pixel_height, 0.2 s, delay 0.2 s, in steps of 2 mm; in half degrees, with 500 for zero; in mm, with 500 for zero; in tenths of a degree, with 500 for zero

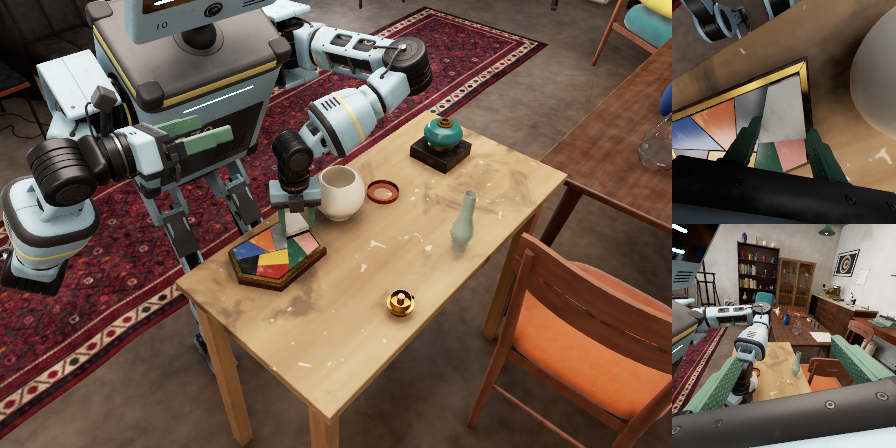R -194 465 684, 81 7 59, 57 -34 -75, 110. L -92 889 912, -1 100 0, 99 1 13, 54. Base. Camera 1725, 0 70 72, 100 0 0

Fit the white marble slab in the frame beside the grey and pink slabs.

R206127630 L296225415500500499490
